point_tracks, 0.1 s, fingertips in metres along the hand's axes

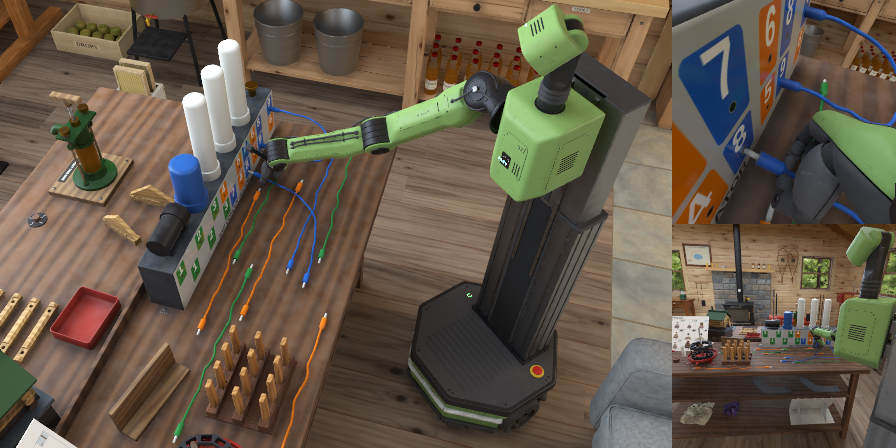R -228 -133 2118, -41 69 60, 26 -54 80, 0, tips 18 36 106, 19 54 108, 7 45 62, -10 44 55. Base. Camera 2345, 0 -65 -76
0: (276.0, 152.0, 2.046)
1: (261.2, 182.2, 2.110)
2: (263.5, 179.1, 2.126)
3 thumb: (0.018, 0.036, 0.106)
4 index: (0.019, 0.054, 0.108)
5 middle: (0.007, 0.045, 0.062)
6 ring: (-0.010, 0.044, 0.055)
base: (0.000, 0.000, 0.000)

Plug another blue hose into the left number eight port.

0: (274.4, 150.9, 2.046)
1: (259.4, 181.2, 2.109)
2: (261.6, 178.1, 2.126)
3 thumb: (0.018, 0.044, 0.103)
4 index: (0.021, 0.046, 0.103)
